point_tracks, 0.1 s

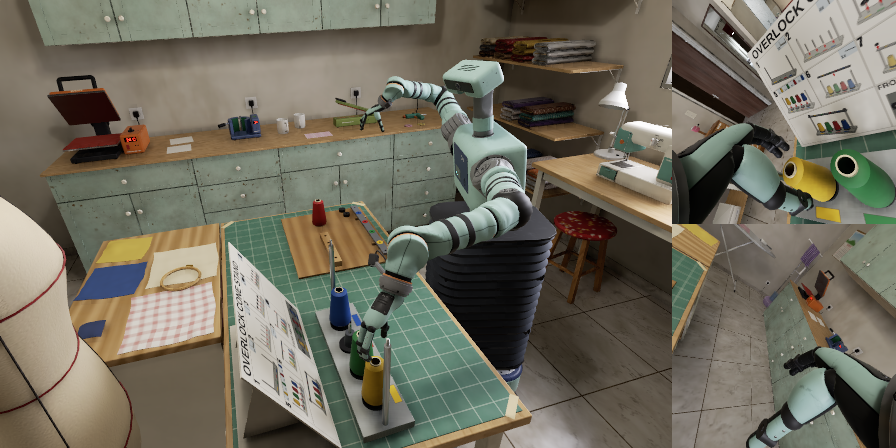R 160 -422 1719, 4 87 49, -89 -18 41, 81, tips 13 -10 103, 18 89 104, 3 90 105. L 78 239 775, 4 88 48, 59 -41 70, 57, tips 13 -4 105, 20 -74 106, 5 -74 105. Base. Camera 1607, -4 -88 -48
0: (371.1, 100.1, 1.661)
1: (381.8, 128.8, 1.699)
2: (360.6, 126.9, 1.740)
3: (0.013, -0.010, 0.103)
4: (0.018, 0.089, 0.104)
5: (0.003, 0.090, 0.105)
10: (374.5, 295.4, 0.718)
11: (383.7, 331.2, 0.802)
12: (363.6, 355.2, 0.748)
13: (0.013, -0.004, 0.105)
14: (0.020, -0.074, 0.106)
15: (0.005, -0.074, 0.105)
base: (0.000, 0.000, 0.000)

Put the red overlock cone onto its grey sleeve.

0: (371.1, 100.1, 1.662)
1: (381.8, 128.8, 1.699)
2: (360.7, 126.9, 1.740)
10: (373.8, 271.2, 0.747)
11: (383.3, 308.0, 0.831)
12: (362.6, 329.3, 0.778)
